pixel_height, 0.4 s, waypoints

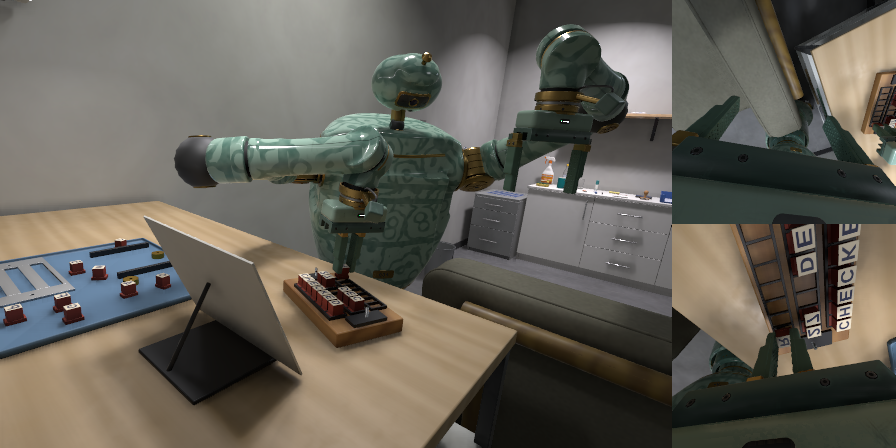R 31 242 656, -10 99 7, -87 -6 -48, 17. L 360 70 645, 0 100 0, -98 0 -19, 110. Base. Camera 301, 2 24 97, 100 -6 0

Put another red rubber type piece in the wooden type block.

R343267052497500494496 L539184231500500500500 B500500500
